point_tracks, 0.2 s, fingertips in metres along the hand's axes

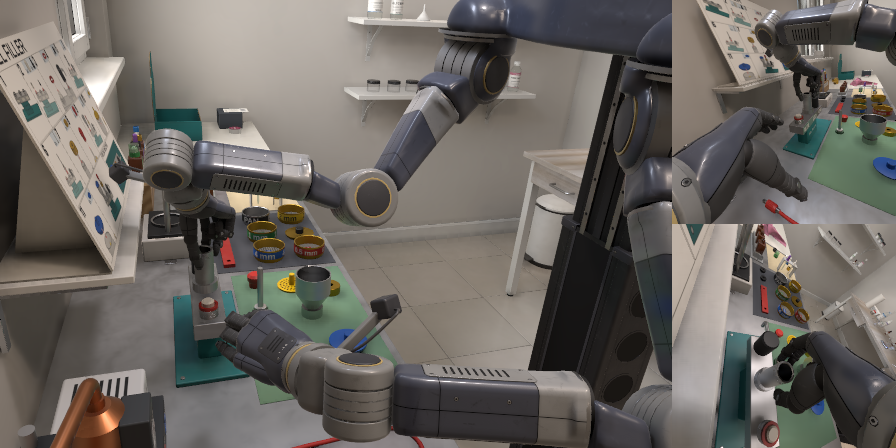R -235 54 934, -5 92 40, 23 -38 90, 40, tips 9 20 123, 24 74 125, 5 74 125, -10 42 57, -22 42 52. L -81 168 713, -10 40 91, 79 58 -17, 96, tips 15 12 123, 21 -106 124, 4 -106 125, -13 -107 122, -28 -104 102. Base. Camera 619, 5 -91 -40
0: (198.1, 189.8, 0.886)
1: (194.1, 261.2, 0.908)
2: (209.4, 246.6, 0.961)
3 thumb: (0.009, 0.020, 0.123)
4 index: (0.024, 0.074, 0.125)
5 middle: (0.005, 0.074, 0.125)
6 ring: (-0.010, 0.042, 0.057)
7 little: (-0.022, 0.042, 0.052)
10: (274.7, 328.0, 0.604)
11: (309.0, 375.2, 0.703)
12: (242.3, 321.4, 0.723)
13 thumb: (0.015, 0.012, 0.123)
14 index: (0.021, -0.106, 0.124)
15 middle: (0.004, -0.106, 0.125)
16 ring: (-0.013, -0.107, 0.122)
17 little: (-0.028, -0.104, 0.102)
base: (0.000, 0.000, 0.000)

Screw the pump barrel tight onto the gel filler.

0: (198.0, 189.7, 0.886)
1: (193.1, 262.1, 0.904)
2: (210.2, 245.7, 0.964)
3 thumb: (0.014, 0.017, 0.124)
4 index: (0.023, 0.078, 0.125)
5 middle: (0.006, 0.078, 0.125)
6 ring: (-0.010, 0.041, 0.062)
7 little: (-0.021, 0.039, 0.057)
10: (274.7, 327.9, 0.604)
11: (309.0, 375.1, 0.703)
12: (242.4, 321.3, 0.723)
